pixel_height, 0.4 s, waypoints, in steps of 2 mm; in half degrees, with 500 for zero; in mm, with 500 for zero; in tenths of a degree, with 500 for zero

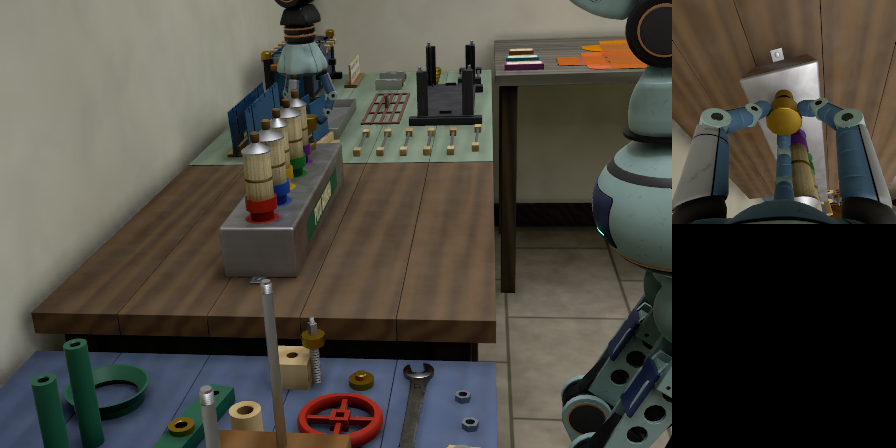R -83 406 1673, 0 100 0, 61 0 -80, 36, tips 0 -26 146, 23 13 146, -23 13 146. Base. Camera 1352, -2 35 94, 100 6 0

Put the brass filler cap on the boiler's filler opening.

R306121470500500500486t500512496i484490492m516491492
